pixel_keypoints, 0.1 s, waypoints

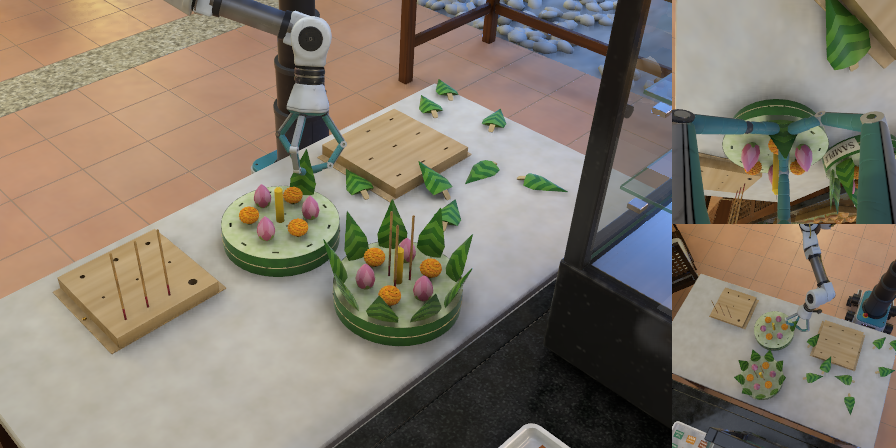R -64 -83 1710, -6 96 29, 69 24 -68, 15, tips 0 -13 167, 11 6 167, -14 8 167. Base. Camera 1056, -1 -78 -62

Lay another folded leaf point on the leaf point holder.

R471351500460434502476441498t500494501i506503501m496502500 B500500500
